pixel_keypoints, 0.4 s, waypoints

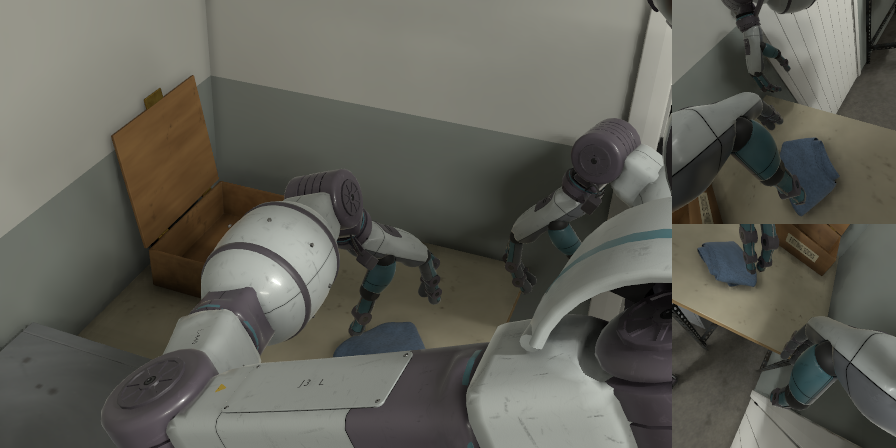R 350 95 1505, 26 87 41, -84 -1 54, 59, tips 21 18 153, 30 98 154, 6 98 155. L 90 128 1397, -1 83 56, -82 31 -47, 119, tips 22 13 152, 30 -129 154, 6 -129 155. Base. Camera 1772, 1 -83 -55

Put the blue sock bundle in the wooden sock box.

R699488499736586498687582501t500500500m500500500 L548534494510657493580604496t500501500i500500500m500498499 B500500500
